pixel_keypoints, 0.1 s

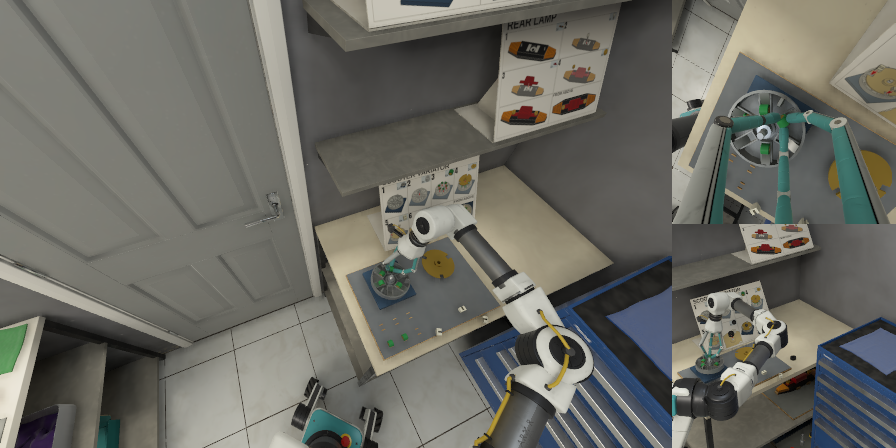R 198 153 918, -20 54 82, 91 -20 35, 12, tips 0 -13 199, 9 6 198, -12 7 199. Base. Camera 919, 0 -57 -82

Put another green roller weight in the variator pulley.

R569541501554565504558562499t500510497i491493496m513490494 B500500500
